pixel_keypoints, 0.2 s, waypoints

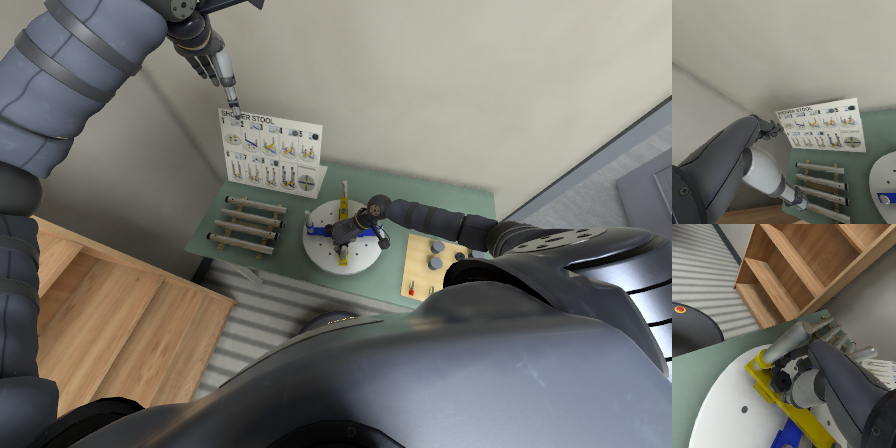R 27 80 789, 0 47 88, -97 22 -12, 5, tips 0 33 124, 31 61 125, 6 45 69, -10 41 62, -22 40 56. L -211 -263 457, 0 47 88, 34 83 -44, 96, tips 15 12 123, 21 -106 124, 4 -106 125, -13 -107 122, -28 -104 102. Base. Head -20 62. Camera 820, 0 -47 -88

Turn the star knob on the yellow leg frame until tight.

R508510499509531499504532500t517512497i491487495m500500499r500500500l500500500 L365194497 B500500500 E501500
